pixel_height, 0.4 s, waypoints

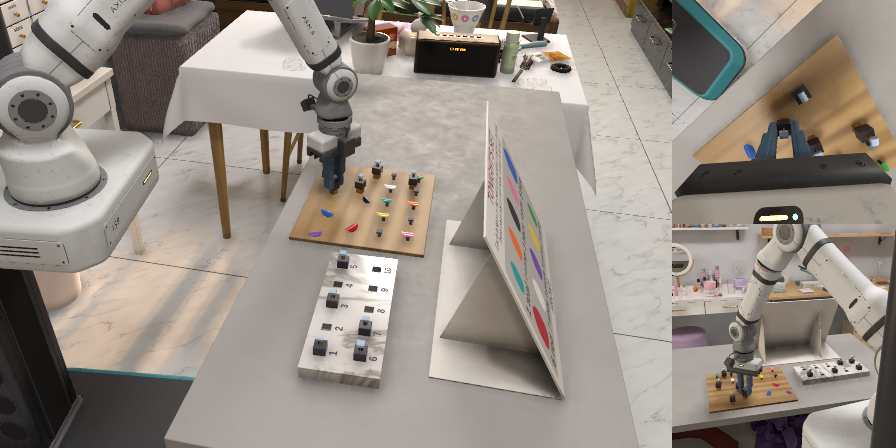R 5 661 1107, 0 100 0, 72 0 70, 18. Base. Camera 699, 1 57 82, 100 -1 0

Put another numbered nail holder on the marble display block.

R334167077500495500495 B500500500
